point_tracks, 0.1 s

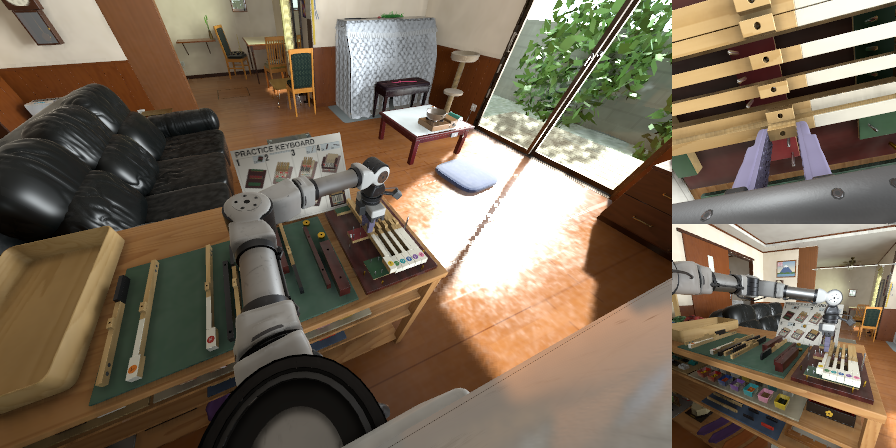R 110 6 792, 1 69 72, 37 67 -64, 28. Base. Camera 658, 0 -69 -72
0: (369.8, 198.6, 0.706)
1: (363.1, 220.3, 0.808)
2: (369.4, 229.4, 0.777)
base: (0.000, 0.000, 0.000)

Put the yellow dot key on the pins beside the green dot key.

0: (369.6, 200.1, 0.710)
1: (364.7, 224.0, 0.803)
2: (367.3, 227.9, 0.790)
